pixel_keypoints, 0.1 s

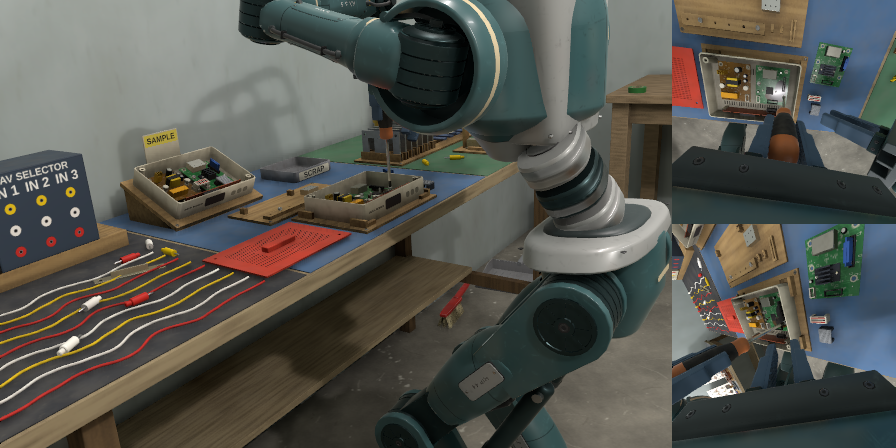R 157 -194 1371, -35 90 -26, 52 41 75, 19. L 95 -222 1293, 9 95 30, 70 -28 66, 29. Base. Camera 376, -8 -95 -31

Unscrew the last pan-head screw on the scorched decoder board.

R590290500569355500577369500 L541243500547333495545336505 B500500500
